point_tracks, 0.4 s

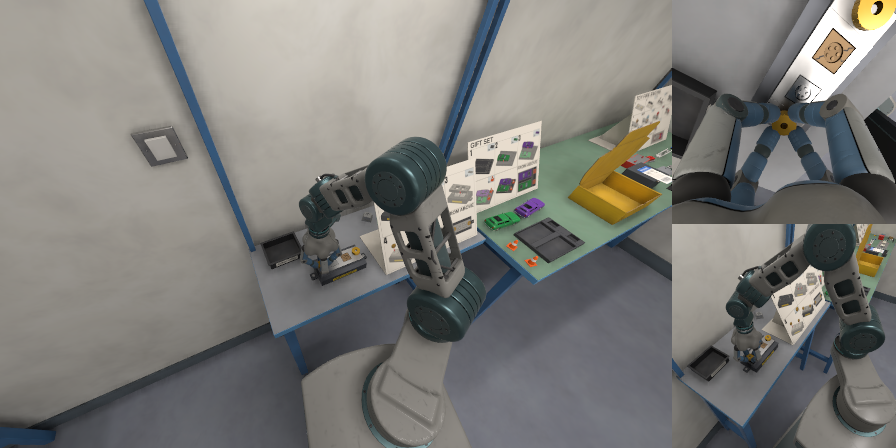R -47 128 825, 0 68 74, 23 72 -66, 20, tips 0 -19 156, 20 0 156, 0 20 156, -20 0 156. Base. Camera 761, 0 -67 -74
0: (319.0, 239.0, 0.736)
1: (319.6, 257.0, 0.838)
2: (322.0, 267.0, 0.811)
3: (0.000, -0.019, 0.156)
4: (0.020, 0.000, 0.156)
5: (0.000, 0.020, 0.156)
6: (-0.020, 0.000, 0.156)
base: (0.000, 0.000, 0.000)

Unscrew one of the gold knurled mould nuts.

0: (319.0, 238.9, 0.734)
1: (319.6, 258.5, 0.831)
2: (322.1, 264.7, 0.815)
3: (0.000, -0.003, 0.147)
4: (-0.007, 0.000, 0.140)
5: (0.000, -0.007, 0.139)
6: (0.008, 0.000, 0.139)
